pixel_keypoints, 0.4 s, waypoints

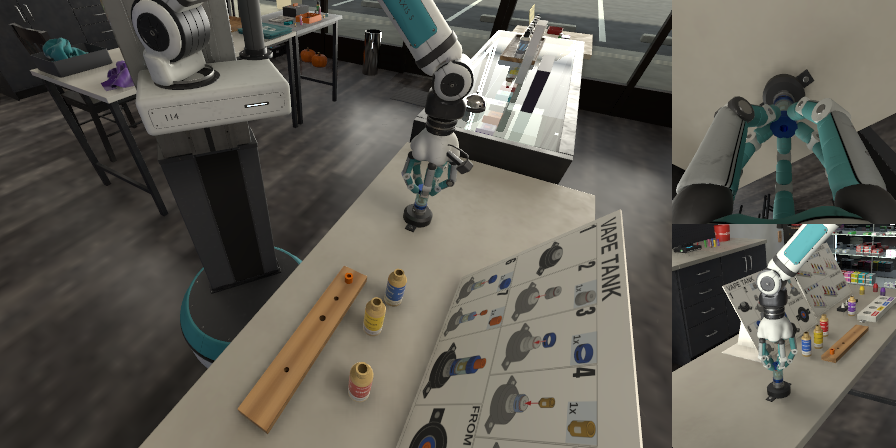R 211 -86 761, -1 73 69, -84 -38 38, 23, tips 0 -20 146, 19 -7 146, 12 16 146, -12 16 146, -19 -6 146. Camera 1434, 1 -73 -69

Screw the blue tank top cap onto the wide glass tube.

R599377500590450498585440502t500513493i481506489m490486491r511485489l520503489
